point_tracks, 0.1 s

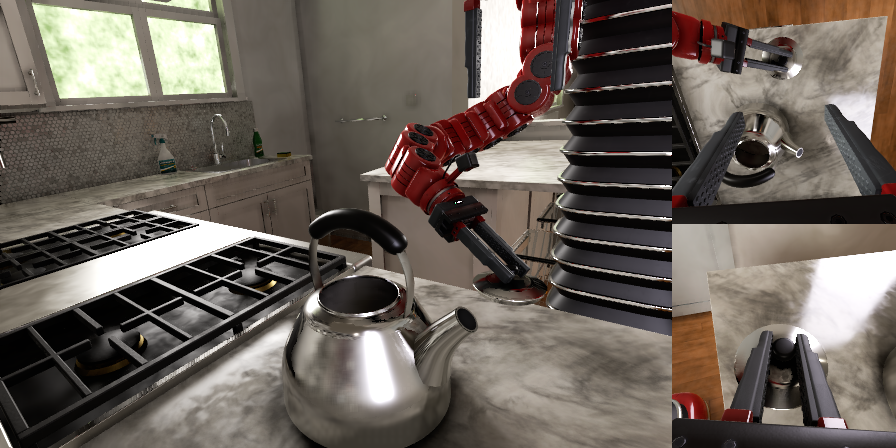R 248 65 529, 46 67 -58, -87 21 -44, 22. L 208 -164 441, 9 95 30, 77 12 -63, 80. Camera 326, -9 -95 -29
0: (455.6, 213.8, 0.599)
1: (520.5, 265.4, 0.539)
2: (500.8, 273.4, 0.520)
10: (517.3, -34.8, 0.405)
11: (561.0, 77.8, 0.409)
12: (469.8, 87.6, 0.472)

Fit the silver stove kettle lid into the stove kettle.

0: (437.5, 199.9, 0.604)
1: (488.9, 253.8, 0.530)
2: (466.8, 258.6, 0.521)
10: (517.4, -34.7, 0.405)
11: (561.0, 78.0, 0.409)
12: (469.7, 87.7, 0.472)
